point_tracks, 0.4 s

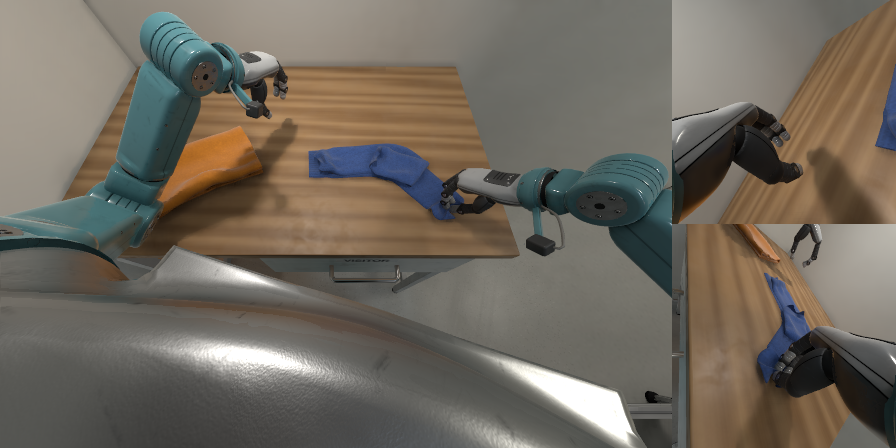R 249 -36 475, -3 36 93, -65 -71 25, 0, tips 17 44 121, 21 57 124, 4 57 123. L -138 -269 497, 0 17 99, -43 89 -15, 40, tips 15 -20 124, 21 -74 125, 4 -75 125. Base. Camera 1284, 0 -40 -91
0: (490.7, 174.2, 0.363)
1: (455.9, 209.5, 0.473)
2: (448.5, 202.9, 0.478)
3: (0.017, 0.044, 0.121)
4: (0.021, 0.057, 0.124)
5: (0.004, 0.057, 0.123)
10: (253.8, 52.2, 0.379)
11: (266.5, 112.9, 0.493)
12: (279.3, 91.2, 0.502)
13: (0.015, -0.020, 0.124)
14: (0.021, -0.074, 0.125)
15: (0.004, -0.075, 0.125)
base: (0.000, 0.000, 0.000)

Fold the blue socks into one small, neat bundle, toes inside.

0: (492.3, 165.0, 0.353)
1: (456.4, 203.6, 0.462)
2: (448.7, 197.1, 0.467)
3: (0.018, 0.063, 0.114)
4: (0.020, 0.042, 0.118)
5: (0.004, 0.053, 0.122)
10: (253.9, 52.1, 0.379)
11: (266.6, 112.8, 0.493)
12: (279.4, 91.1, 0.502)
13: (0.015, -0.020, 0.125)
14: (0.021, -0.075, 0.125)
15: (0.004, -0.074, 0.125)
